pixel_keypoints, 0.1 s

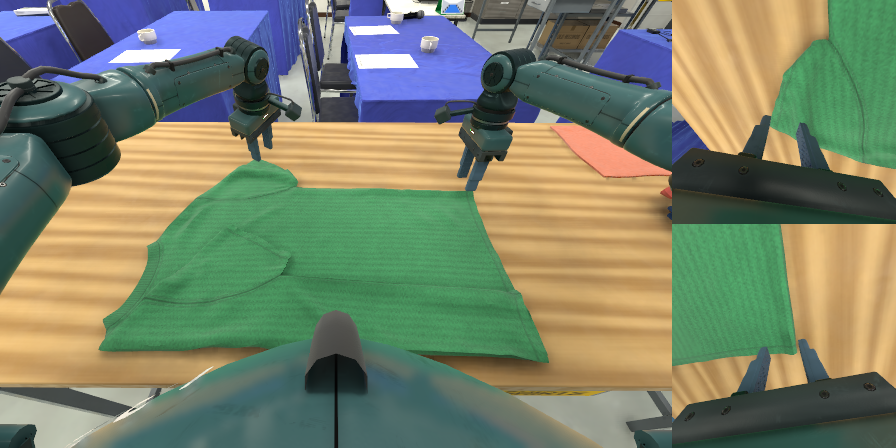R 286 -99 587, 1 73 68, -1 -68 73, 40. L -177 -178 646, -11 49 87, -47 74 -48, 37. Base. Head 0 48. Camera 1225, 0 -67 -74

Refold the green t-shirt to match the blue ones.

R649358516 L420330526419402524432383519 B500500500
